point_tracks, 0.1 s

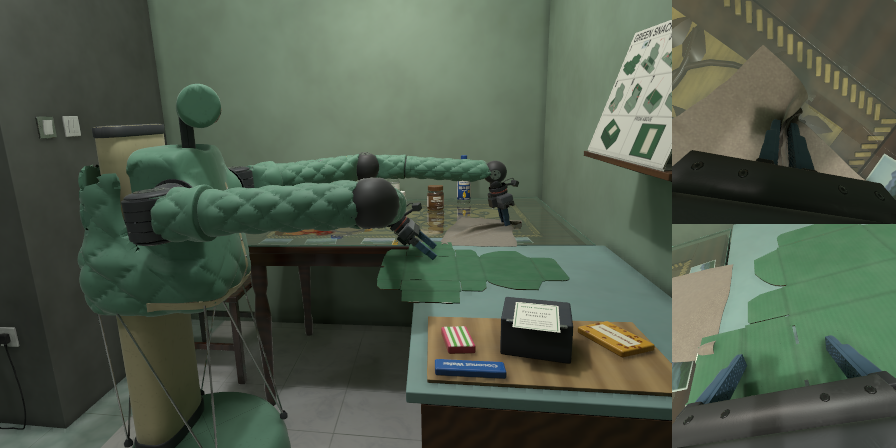R 315 85 1520, 77 63 -1, -20 23 -95, 110. L 670 -7 1838, 29 92 26, 19 21 -96, 12. Base. Camera 463, -6 -97 -23
0: (402.8, 225.7, 1.521)
1: (431.3, 243.5, 1.582)
2: (431.2, 254.9, 1.458)
10: (498.4, 192.7, 1.806)
11: (506.7, 222.0, 1.822)
12: (502.3, 220.3, 1.853)
base: (0.000, 0.000, 0.000)

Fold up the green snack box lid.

0: (403.3, 227.8, 1.521)
1: (431.4, 245.9, 1.583)
2: (431.4, 257.5, 1.459)
10: (498.3, 193.5, 1.807)
11: (506.2, 222.7, 1.826)
12: (502.6, 221.3, 1.851)
